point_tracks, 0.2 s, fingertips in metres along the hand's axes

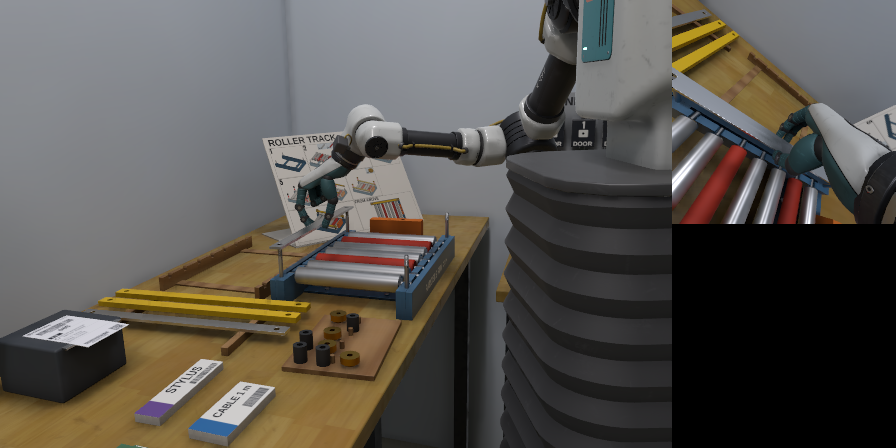R -38 -5 1214, 2 98 22, -94 -6 35, 18, tips 15 31 124, 23 64 125, 7 64 125, -10 43 56, -22 42 51. Base. Camera 380, -4 -97 -22
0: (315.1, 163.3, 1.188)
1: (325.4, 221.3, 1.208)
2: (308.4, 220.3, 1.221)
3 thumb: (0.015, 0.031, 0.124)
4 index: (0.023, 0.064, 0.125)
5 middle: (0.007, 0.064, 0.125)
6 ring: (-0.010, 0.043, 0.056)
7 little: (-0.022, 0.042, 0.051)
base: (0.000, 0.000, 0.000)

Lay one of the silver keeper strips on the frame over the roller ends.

0: (315.1, 164.8, 1.188)
1: (322.1, 222.5, 1.211)
2: (311.6, 221.9, 1.219)
3 thumb: (0.018, 0.054, 0.116)
4 index: (0.022, 0.052, 0.121)
5 middle: (0.006, 0.053, 0.121)
6 ring: (-0.010, 0.044, 0.055)
7 little: (-0.021, 0.041, 0.052)
